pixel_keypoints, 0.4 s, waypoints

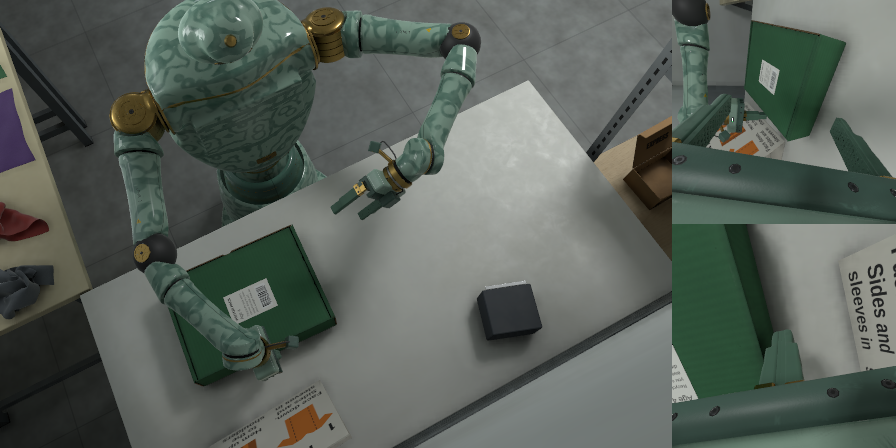R -142 309 1320, 23 28 93, 42 84 -36, 0. L 34 -29 1286, -73 55 40, 53 10 84, 110. Base. Camera 2210, -5 -37 -93

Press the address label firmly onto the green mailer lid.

R418680504 L554434500 B500500500
